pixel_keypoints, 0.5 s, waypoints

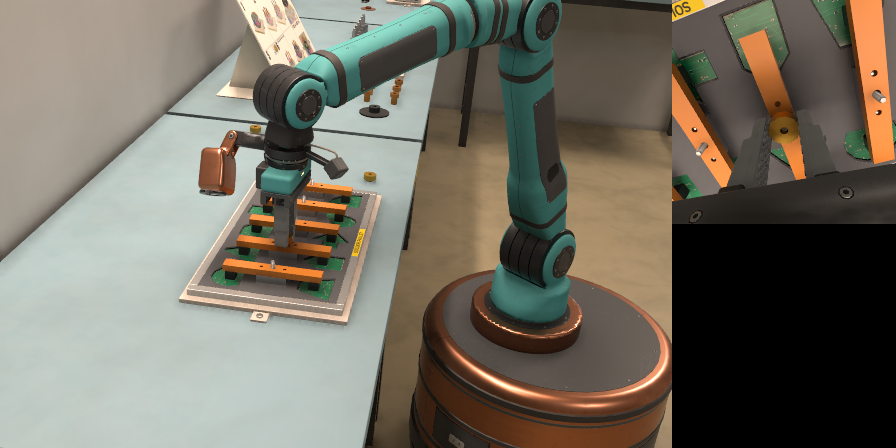R -80 16 1282, -6 90 44, -25 41 -88, 24. Camera 647, 6 -89 -44

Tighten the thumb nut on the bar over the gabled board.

R451408500455514486442514515
